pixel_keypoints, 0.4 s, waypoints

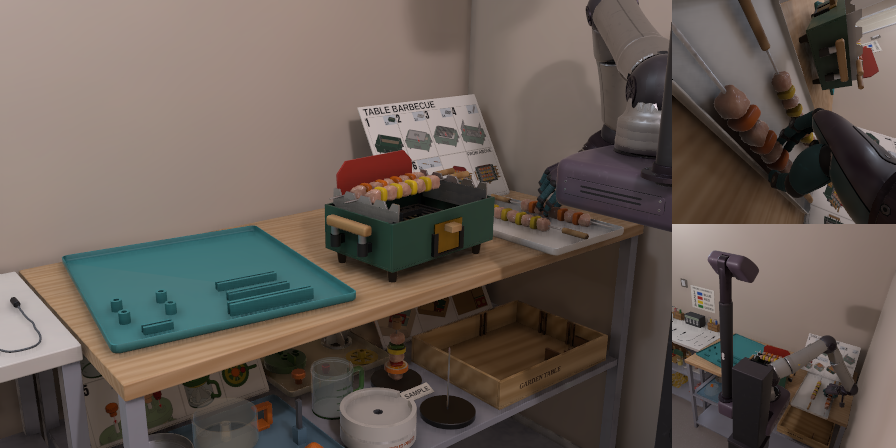R 529 -41 1813, -29 70 65, -81 19 -56, 32, tips 14 21 125, 23 68 126, 7 68 125, -10 40 66, -21 39 59. Base. Camera 520, -1 -96 -29

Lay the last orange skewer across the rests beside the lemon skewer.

R736420500715472497708476503t502520495i499491497m499492497r500500497l500500498 B500500500
